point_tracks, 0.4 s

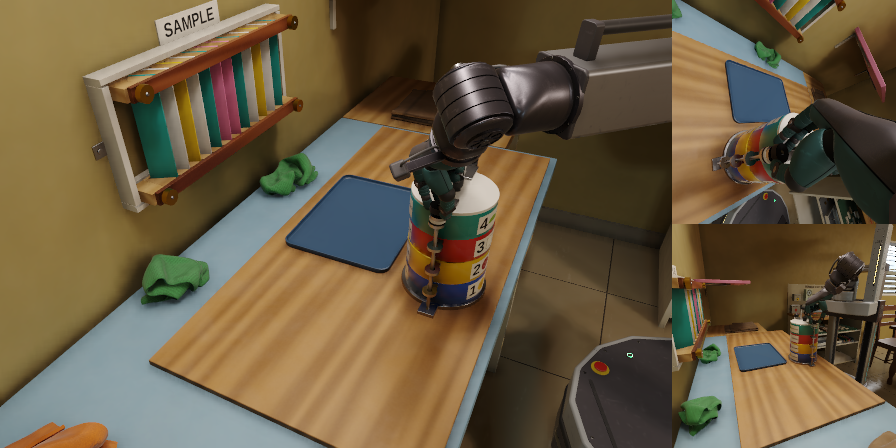R 146 -27 746, 25 75 61, -28 -55 79, 18, tips 13 30 121, 24 62 123, 6 63 122, -8 28 67, -16 31 58. Base. Camera 640, -2 -81 -58
0: (424.8, 132.5, 0.672)
1: (442.9, 211.1, 0.731)
2: (431.5, 197.3, 0.761)
3: (0.013, 0.030, 0.121)
4: (0.024, 0.062, 0.123)
5: (0.006, 0.063, 0.122)
6: (-0.008, 0.028, 0.067)
7: (-0.016, 0.031, 0.058)
base: (0.000, 0.000, 0.000)

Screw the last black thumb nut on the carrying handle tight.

0: (423.8, 131.7, 0.672)
1: (439.8, 207.9, 0.737)
2: (433.3, 199.4, 0.755)
3: (0.018, 0.040, 0.118)
4: (0.022, 0.057, 0.122)
5: (0.006, 0.058, 0.120)
6: (-0.008, 0.028, 0.063)
7: (-0.016, 0.031, 0.057)
